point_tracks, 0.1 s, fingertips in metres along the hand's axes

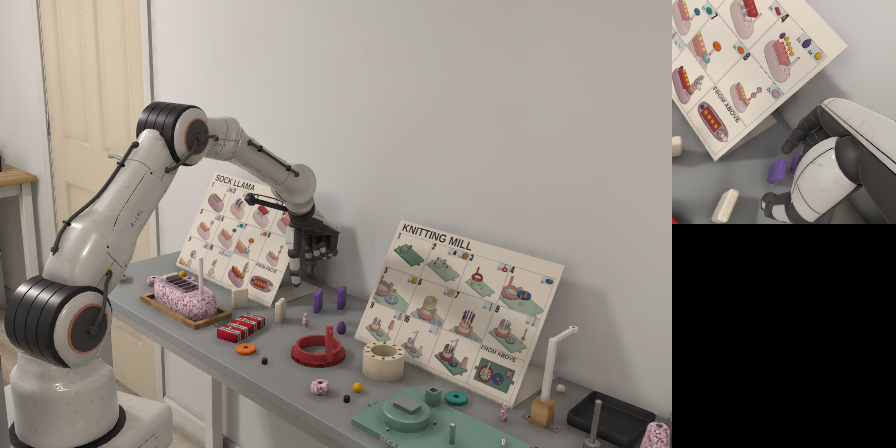R -80 123 1754, -4 96 27, 35 -24 91, 43, tips 21 22 177, 21 111 178, 9 62 105, -14 57 94, -30 56 84. Base. Camera 1552, 3 -96 -29
0: (304.5, 225.9, 1.722)
1: (297.9, 276.2, 1.726)
2: (307.8, 268.6, 1.783)
3 thumb: (0.021, 0.022, 0.177)
4 index: (0.021, 0.111, 0.178)
5 middle: (0.009, 0.062, 0.105)
6 ring: (-0.014, 0.057, 0.094)
7 little: (-0.030, 0.056, 0.084)
base: (0.000, 0.000, 0.000)

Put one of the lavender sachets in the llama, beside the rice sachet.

0: (317.7, 230.5, 1.741)
1: (312.2, 280.2, 1.746)
2: (319.7, 271.9, 1.804)
7 little: (-0.030, 0.055, 0.085)
